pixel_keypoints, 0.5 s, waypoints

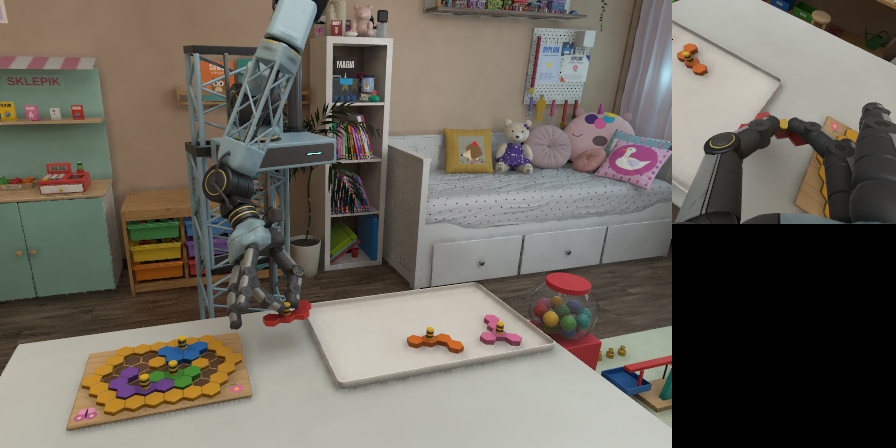R -100 145 899, 46 81 -35, -72 10 -69, 9, tips 0 -17 176, 30 108 170, 0 15 178, -30 95 176. Camera 541, 2 -95 -32

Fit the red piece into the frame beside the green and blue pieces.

R342569381393634432388640431t500512495i500500500m500481492r500500500
